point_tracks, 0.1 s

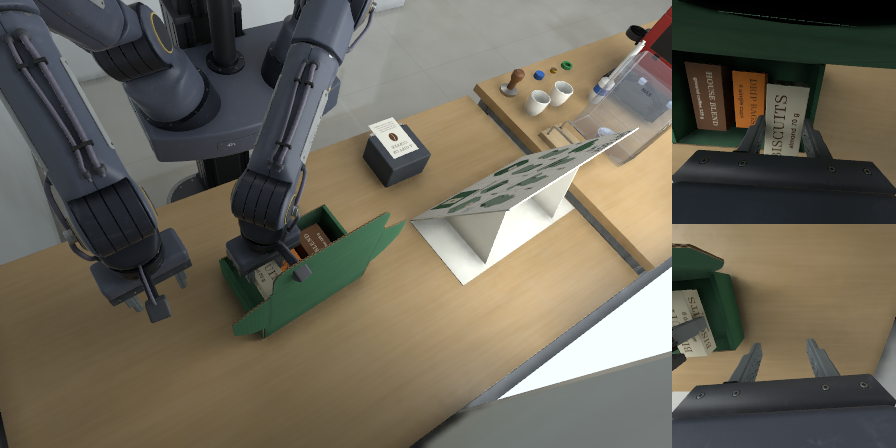R -273 104 635, -15 50 85, -80 45 -40, 59. L -129 80 743, -15 50 85, -80 45 -40, 47. Base. Camera 817, 15 -50 -85
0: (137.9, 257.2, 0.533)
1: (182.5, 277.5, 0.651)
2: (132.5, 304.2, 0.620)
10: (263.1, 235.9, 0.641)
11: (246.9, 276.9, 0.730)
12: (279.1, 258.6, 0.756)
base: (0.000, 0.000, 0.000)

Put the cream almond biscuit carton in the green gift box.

0: (138.0, 257.0, 0.533)
1: (182.5, 277.4, 0.651)
2: (132.5, 304.0, 0.620)
10: (263.2, 248.8, 0.684)
11: (249.4, 285.0, 0.774)
12: (277.0, 269.1, 0.798)
